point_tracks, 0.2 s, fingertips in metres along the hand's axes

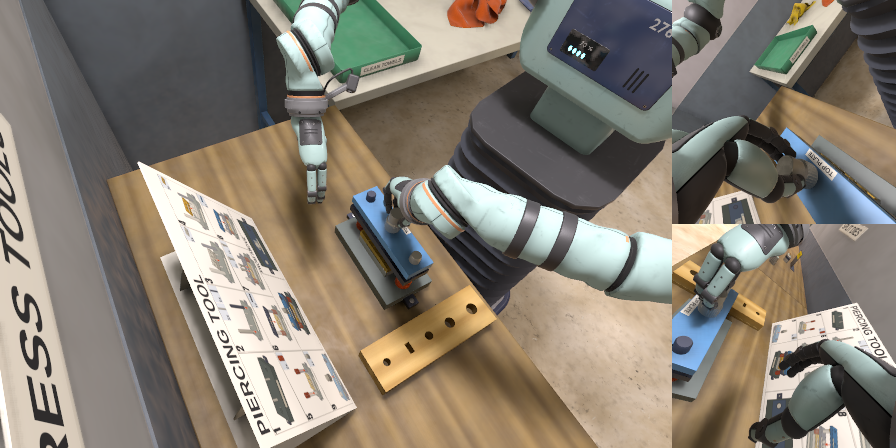R -38 -76 699, -8 53 84, 9 85 -52, 65, tips 13 0 104, 20 78 105, 5 79 105. L 106 -14 705, -8 54 84, 33 81 -48, 18, tips 13 -24 104, 20 -55 105, 6 -56 105. Base. Camera 741, 9 -53 -85
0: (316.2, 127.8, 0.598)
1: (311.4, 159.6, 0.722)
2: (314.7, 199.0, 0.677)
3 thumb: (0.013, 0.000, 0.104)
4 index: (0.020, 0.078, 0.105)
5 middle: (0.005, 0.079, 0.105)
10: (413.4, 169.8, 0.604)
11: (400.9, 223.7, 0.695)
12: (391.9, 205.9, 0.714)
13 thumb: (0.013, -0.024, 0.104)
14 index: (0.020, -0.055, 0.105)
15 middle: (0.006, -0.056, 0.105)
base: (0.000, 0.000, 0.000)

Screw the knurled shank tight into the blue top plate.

0: (315.7, 127.9, 0.598)
1: (311.1, 159.8, 0.722)
2: (314.4, 198.9, 0.677)
4 index: (0.020, 0.079, 0.105)
10: (412.5, 169.7, 0.603)
11: (395.5, 220.1, 0.698)
12: (396.0, 208.7, 0.711)
13 thumb: (0.014, -0.040, 0.099)
14 index: (0.019, -0.048, 0.102)
15 middle: (0.005, -0.048, 0.102)
